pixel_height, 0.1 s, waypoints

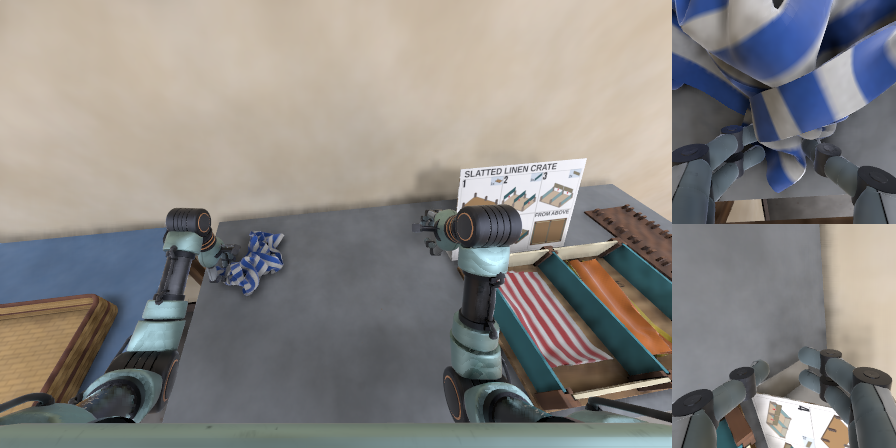R 248 463 385, 1 80 60, 1 -60 80, 26, tips 0 -22 146, 12 21 147, -12 21 147. L -351 631 365, -1 100 2, 0 2 -100, 32, tips 0 25 146, 12 -25 146, -12 -25 146. Base. Head 0 48. Camera 649, 0 74 67, 100 0 0

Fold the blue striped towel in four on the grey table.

R427231186t500500500i500500500m500500500 L225270018502500500489t500494500i500504500m500505500 E500498
